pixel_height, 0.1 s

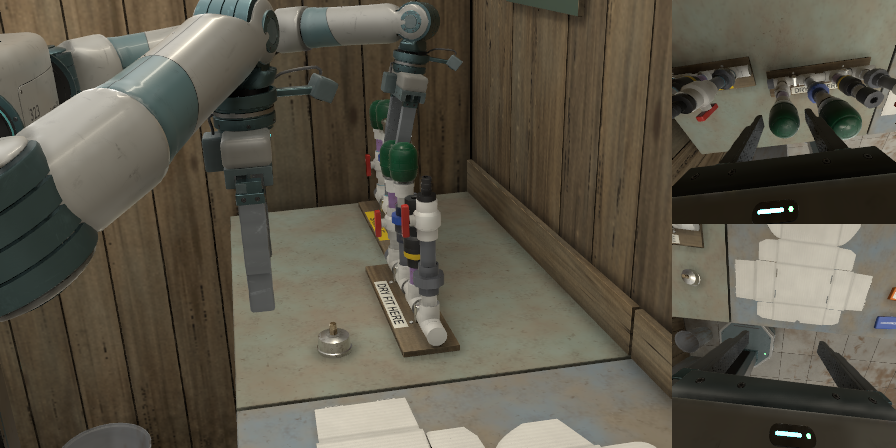R -104 343 769, 0 100 0, 10 0 -99, 128. L 88 417 1456, -21 98 -4, 16 0 -99, 77. Base. Camera 682, -2 36 93, 100 6 0

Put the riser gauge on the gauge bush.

R260270339 L393153269
